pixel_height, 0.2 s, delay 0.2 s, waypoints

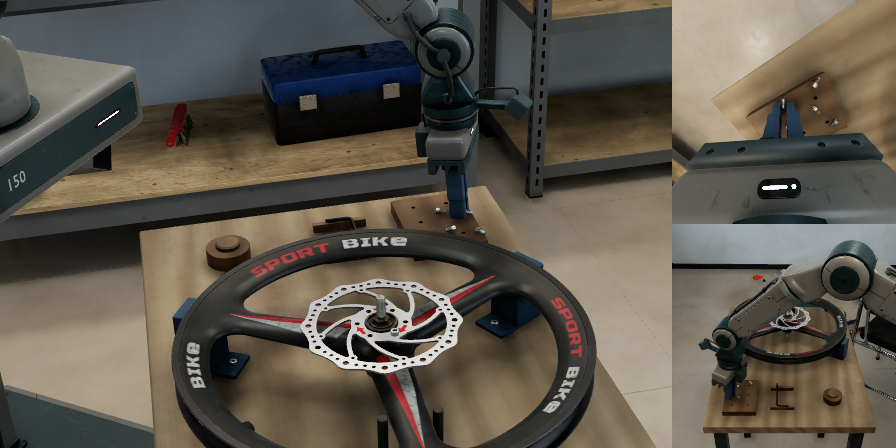R 126 715 1267, 8 100 -2, -26 0 -97, 7. Camera 745, -2 50 86, 100 5 0

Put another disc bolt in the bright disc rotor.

R459181070500501500493
